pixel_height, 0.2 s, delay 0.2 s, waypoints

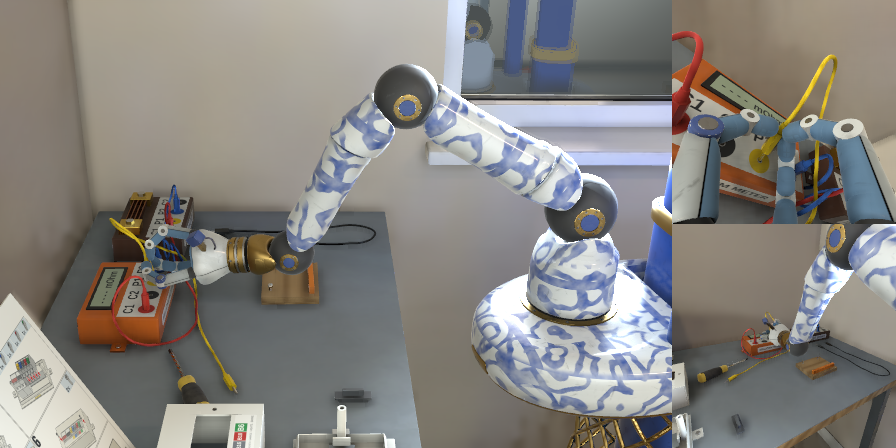R -314 738 1368, -99 12 9, 6 -23 97, 5, tips 0 -15 133, 4 5 131, -7 7 132. Base. Camera 833, 0 44 90, 100 -1 0

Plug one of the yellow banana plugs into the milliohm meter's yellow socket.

R142263086500500499495t500512493i489492490m511491490 B500500500
